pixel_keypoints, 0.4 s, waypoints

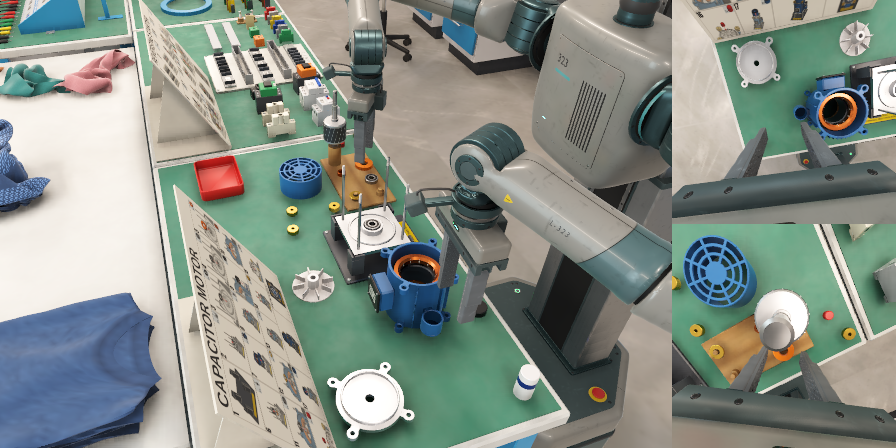R 67 -179 1341, 0 75 66, 32 -62 71, 58. L 184 112 851, 0 75 66, -27 -64 72, 62. Base. Camera 1621, 0 -75 -66

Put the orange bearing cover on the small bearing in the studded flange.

R528339516 L631522500 B500500500
